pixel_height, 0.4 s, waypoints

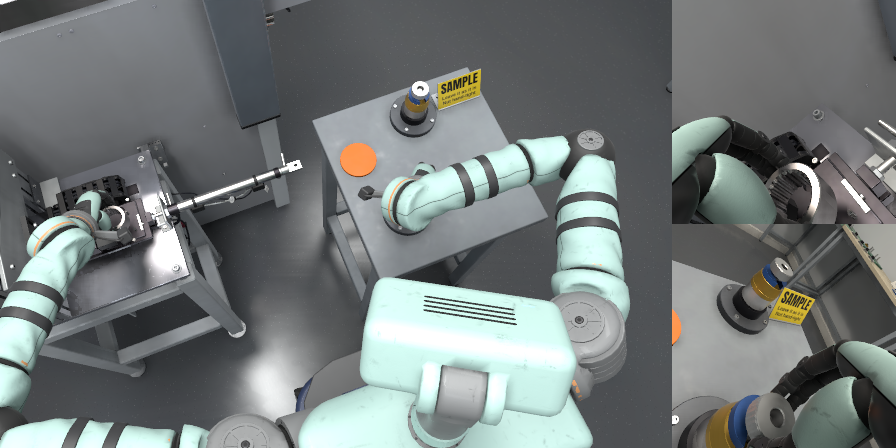R 168 1034 415, 1 100 1, 50 -1 87, 31, tips 13 17 104, 18 61 105, 4 60 105. L -393 1003 348, 15 99 6, 36 0 -93, 44, tips 13 -9 105, 17 -65 105, 3 -65 105. Base. Camera 1155, 1 95 32, 100 -1 0

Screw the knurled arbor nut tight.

R414190122500535501483t501520495i499486497m500493498 L112217153500500500485t501479497i500512498m501510497 B500500500
